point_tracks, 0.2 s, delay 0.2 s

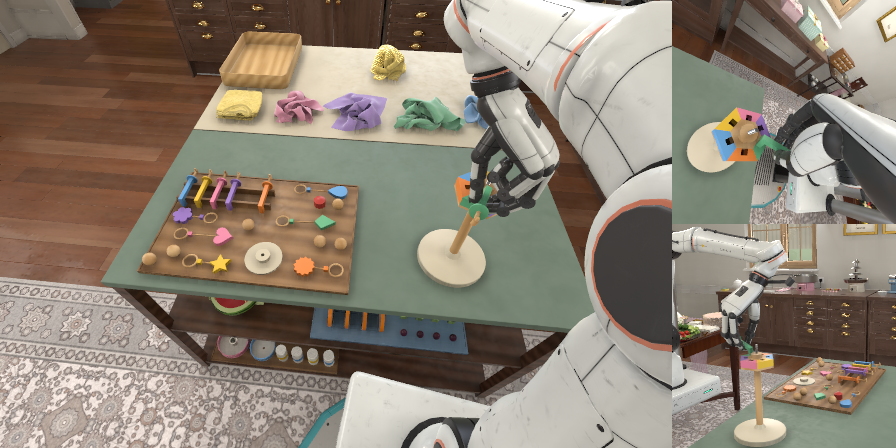R 266 -46 590, -20 68 70, 84 49 -24, 6, tips 21 53 176, 33 80 178, 9 80 177, -14 61 79, -31 60 72. Base. Camera 1513, 0 -62 -79
0: (524.3, 139.2, 0.506)
1: (477.1, 193.7, 0.593)
2: (490.6, 200.5, 0.587)
3: (0.021, 0.053, 0.176)
4: (0.033, 0.080, 0.178)
5: (0.009, 0.080, 0.177)
6: (-0.014, 0.061, 0.079)
7: (-0.031, 0.060, 0.072)
base: (0.000, 0.000, 0.000)

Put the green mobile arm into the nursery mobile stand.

0: (502.8, 146.7, 0.511)
1: (471.8, 200.3, 0.603)
2: (482.7, 204.5, 0.596)
3: (0.027, 0.088, 0.162)
4: (0.030, 0.063, 0.171)
5: (0.008, 0.064, 0.169)
6: (-0.015, 0.061, 0.079)
7: (-0.031, 0.060, 0.073)
